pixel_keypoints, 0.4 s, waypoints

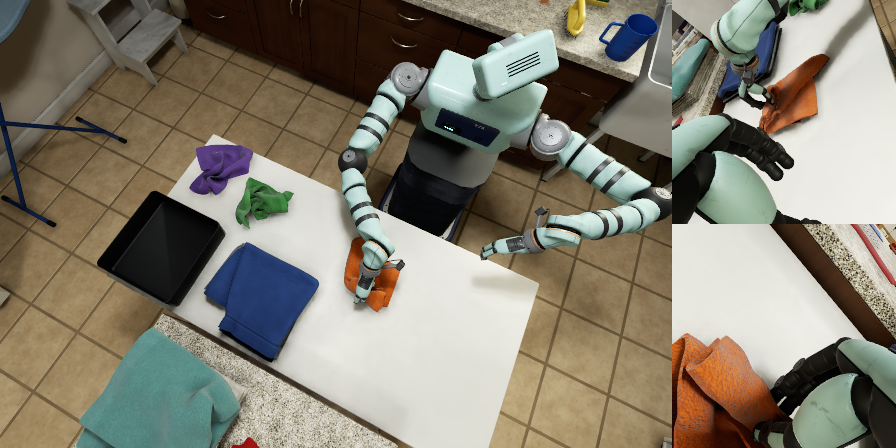R 86 216 1186, 1 34 94, -45 84 -30, 16, tips 14 26 104, 19 54 106, 4 55 106. L 451 84 1081, -1 38 93, 99 -13 6, 45, tips 12 -11 104, 18 -68 105, 4 -67 105. Base. Camera 2014, 1 -37 -93

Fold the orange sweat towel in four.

R528593497531588502521619493t498475499i499515499m499513499 L675521500665541500646545500t500500500i500500500m500500500 B499500500
